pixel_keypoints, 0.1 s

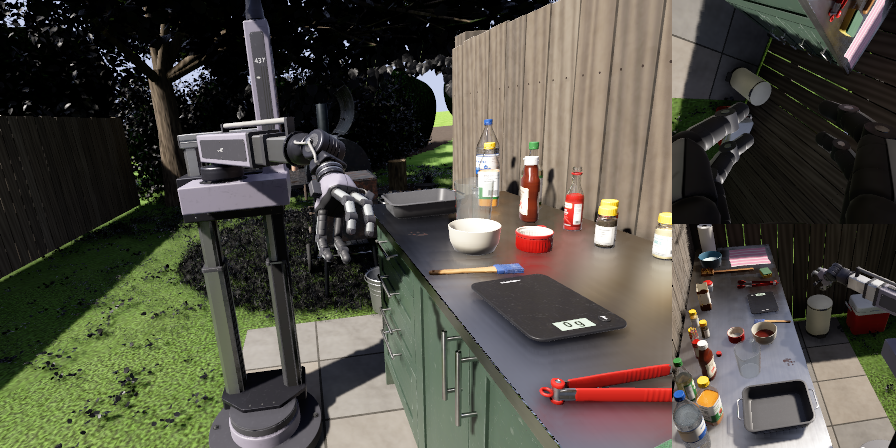R 21 33 684, 19 79 -58, 44 -60 -67, 68, tips 18 -42 147, 18 42 147, -18 42 147, -18 -42 147. Camera 375, -8 -96 -27

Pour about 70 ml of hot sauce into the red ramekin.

R512444533516534528547489541t500500500i500501500m500501500r500499500
